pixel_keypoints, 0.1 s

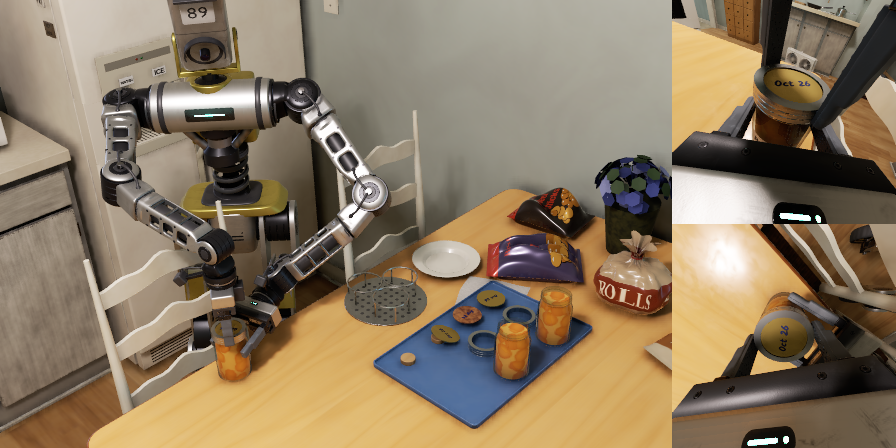R -234 227 1696, 6 87 49, -16 -48 86, 75. L -232 267 1718, -49 66 -57, -85 -22 48, 74. Base. Camera 1148, -6 -87 -50

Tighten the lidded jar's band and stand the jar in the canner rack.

R385586500386673502398637498 L424621500380671499410688501 B500500500
